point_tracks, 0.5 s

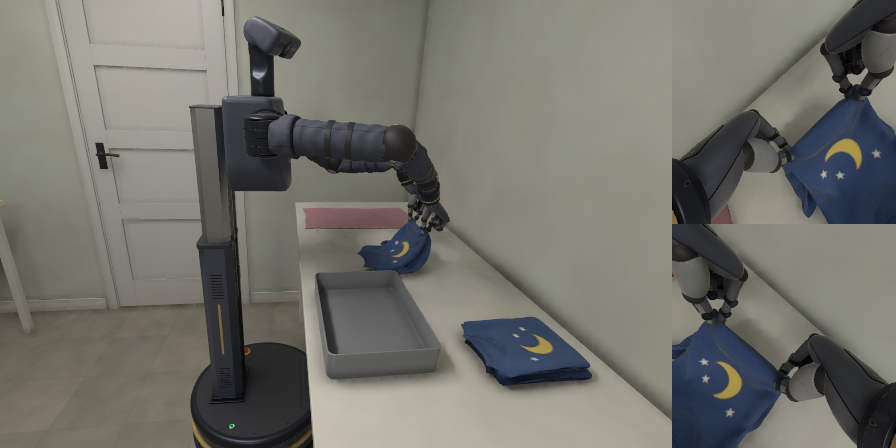R 318 29 1243, -28 86 42, 90 10 42, 0, tips 16 35 125, 17 51 125, 7 45 63, -10 43 56, -22 42 51. L 300 -21 1379, -26 95 20, -96 -27 3, 0, tips 16 -40 125, 16 -55 126, 7 -45 63, -10 -43 56, -22 -42 51. Base. Camera 592, 4 -94 -35
0: (439.2, 200.9, 1.193)
1: (423.0, 231.0, 1.239)
2: (427.5, 231.5, 1.248)
3: (0.016, 0.035, 0.125)
4: (0.017, 0.051, 0.125)
5: (0.007, 0.045, 0.063)
6: (-0.010, 0.043, 0.056)
7: (-0.022, 0.042, 0.051)
10: (421.2, 188.0, 1.355)
11: (409.3, 217.0, 1.379)
12: (414.3, 218.4, 1.378)
13: (0.016, -0.040, 0.125)
14: (0.016, -0.055, 0.126)
15: (0.007, -0.045, 0.063)
16: (-0.010, -0.043, 0.056)
17: (-0.022, -0.042, 0.051)
base: (0.000, 0.000, 0.000)

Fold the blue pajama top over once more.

0: (444.4, 207.9, 1.204)
1: (428.6, 237.5, 1.251)
2: (433.1, 237.9, 1.259)
3: (0.019, 0.070, 0.109)
4: (0.023, 0.019, 0.108)
5: (0.007, 0.045, 0.062)
6: (-0.011, 0.042, 0.056)
7: (-0.021, 0.041, 0.052)
10: (425.6, 194.0, 1.367)
11: (414.4, 222.9, 1.391)
12: (419.5, 224.2, 1.390)
13: (0.019, -0.074, 0.108)
14: (0.023, -0.021, 0.109)
